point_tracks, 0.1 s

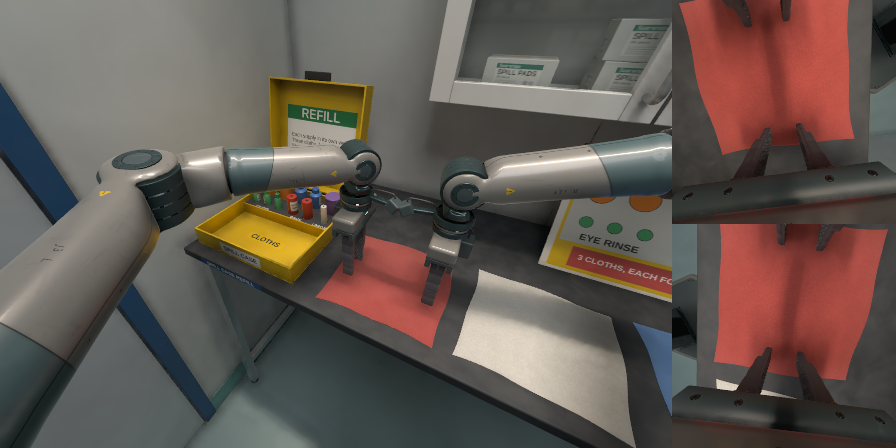R 207 143 590, 0 81 59, 47 -52 71, 46. L 42 93 660, 0 80 59, -46 53 -71, 46. Base. Head -2 36. Camera 478, 0 -81 -59
0: (442.7, 247.2, 0.519)
1: (426.4, 299.6, 0.566)
2: (433.0, 278.5, 0.614)
10: (354.2, 221.2, 0.588)
11: (346.4, 269.7, 0.636)
12: (357.7, 252.7, 0.683)
base: (0.000, 0.000, 0.000)
head: (-0.036, 0.629)

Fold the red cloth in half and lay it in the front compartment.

0: (442.5, 248.0, 0.520)
1: (426.2, 300.1, 0.568)
2: (432.8, 279.2, 0.615)
10: (354.1, 222.2, 0.590)
11: (346.3, 270.5, 0.638)
12: (357.5, 253.6, 0.685)
